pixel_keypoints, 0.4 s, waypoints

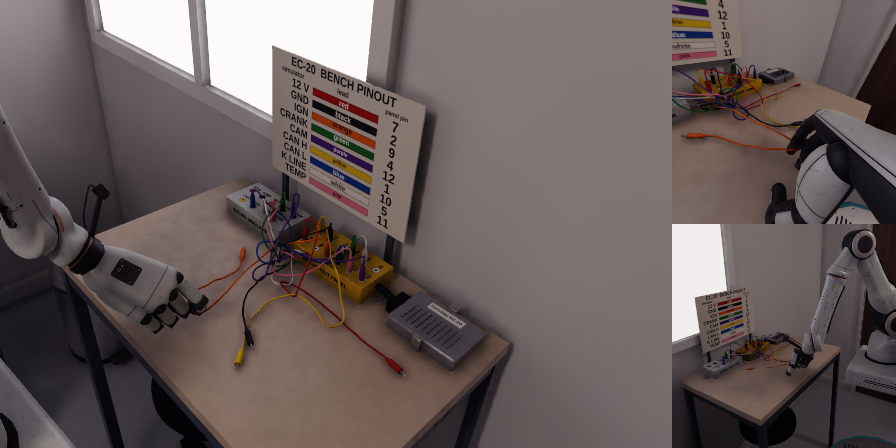R -307 151 1066, 12 50 86, 92 26 -28, 33, tips 23 31 156, 22 108 158, 9 62 106, -14 57 94, -31 56 85. Base. Camera 778, 6 -82 -57

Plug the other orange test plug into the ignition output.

R319578496333611495354622497t500500500i500494500m500500500r500500500l500500500 B500500500
